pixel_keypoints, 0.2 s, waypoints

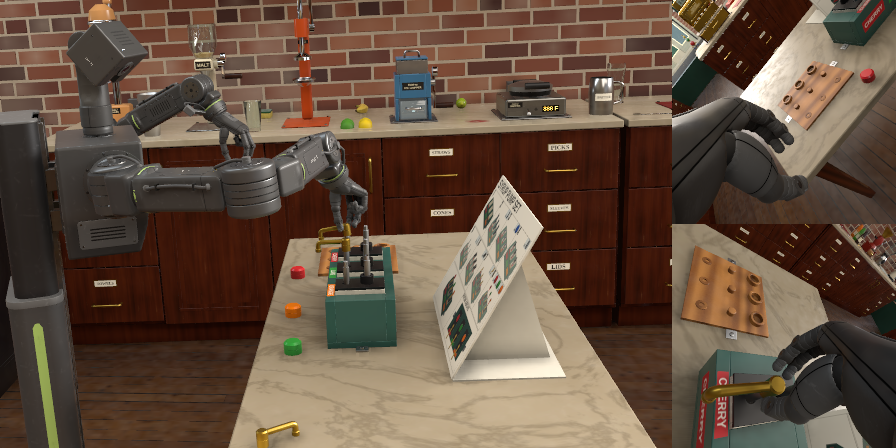R 22 -1 1921, 5 97 25, 60 -23 77, 27, tips 13 20 105, 20 59 105, 5 59 106, -8 34 56, -18 33 50. L -254 -171 2296, 5 97 25, -96 -2 27, 33, tips 12 -17 105, 20 -62 105, 5 -62 105, -8 -34 55, -18 -33 50. Base. Camera 1448, -5 -97 -25

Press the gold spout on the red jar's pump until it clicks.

R508404501504490499517481502t500500500i500500500m500500500r500500500l500500500 L396329500392399500409399500t500500500r500500499l501500499 B500500500
